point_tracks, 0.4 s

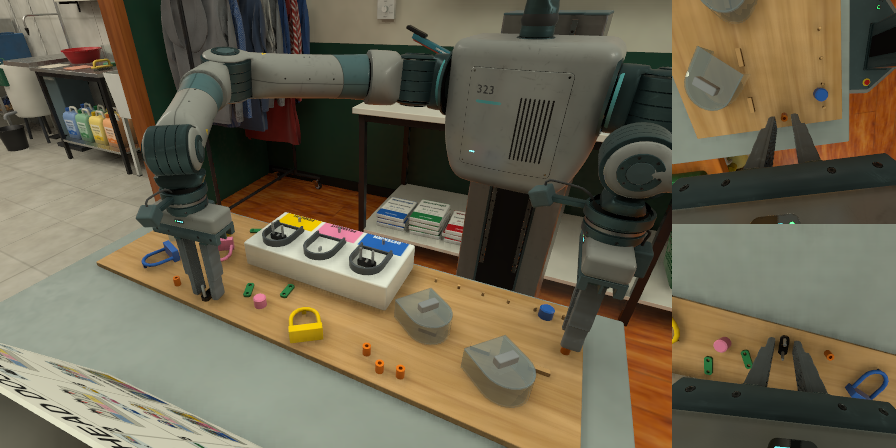R -229 115 706, 3 86 51, -92 -17 34, 30. L 337 155 560, 3 86 50, 49 -45 75, 25. Camera 1327, -3 -86 -50
0: (192.9, 230.0, 0.645)
1: (218.7, 290.5, 0.697)
2: (195.7, 284.1, 0.714)
10: (597.9, 263.0, 0.500)
11: (572.6, 321.6, 0.577)
12: (571.3, 342.5, 0.543)

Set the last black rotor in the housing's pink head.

0: (194.0, 232.2, 0.648)
1: (213.7, 291.0, 0.703)
2: (201.4, 287.4, 0.713)
10: (598.1, 262.8, 0.500)
11: (572.8, 321.4, 0.577)
12: (571.5, 342.3, 0.544)
